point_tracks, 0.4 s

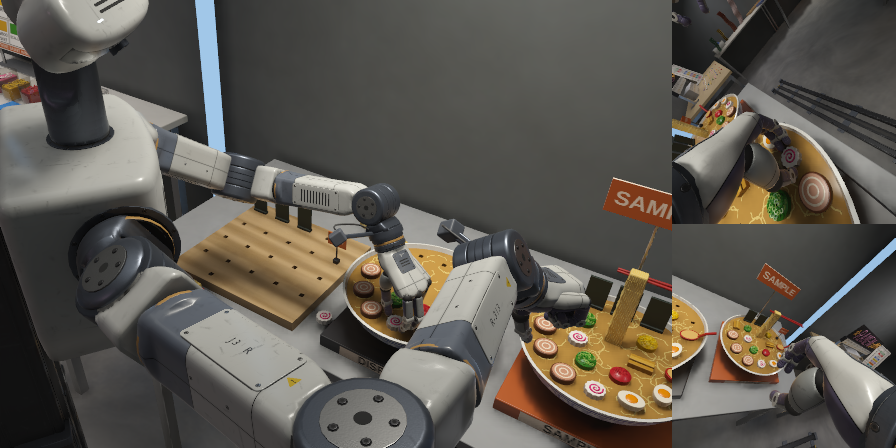R 287 142 838, 15 75 64, 85 -43 30, 35, tips 15 22 125, 24 71 125, 7 71 125, -10 40 66, -22 39 60. L 117 178 1136, -3 83 56, -58 -47 66, 33, tips 14 -21 124, 24 -71 125, 6 -68 125, -10 -43 56, -22 -42 51. Base. Camera 888, 3 -83 -56
0: (546.6, 263.3, 0.761)
1: (525.3, 333.6, 0.829)
2: (554.6, 315.0, 0.846)
3: (0.015, 0.022, 0.125)
4: (0.024, 0.071, 0.125)
5: (0.007, 0.071, 0.125)
6: (-0.010, 0.040, 0.066)
7: (-0.022, 0.039, 0.060)
10: (402.3, 266.8, 1.069)
11: (387.4, 308.8, 1.154)
12: (405.7, 324.9, 1.118)
13: (0.014, -0.021, 0.124)
14: (0.024, -0.071, 0.125)
15: (0.006, -0.068, 0.125)
16: (-0.010, -0.043, 0.056)
17: (-0.022, -0.042, 0.051)
base: (0.000, 0.000, 0.000)

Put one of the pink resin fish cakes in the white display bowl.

0: (546.9, 263.5, 0.761)
1: (525.5, 333.8, 0.829)
2: (554.8, 315.1, 0.846)
3: (0.015, 0.021, 0.125)
6: (-0.010, 0.040, 0.065)
7: (-0.021, 0.039, 0.059)
10: (404.0, 263.3, 1.063)
11: (387.3, 304.4, 1.150)
12: (406.3, 321.6, 1.114)
13: (0.014, -0.021, 0.125)
14: (0.024, -0.070, 0.125)
15: (0.006, -0.073, 0.126)
17: (-0.021, -0.042, 0.051)
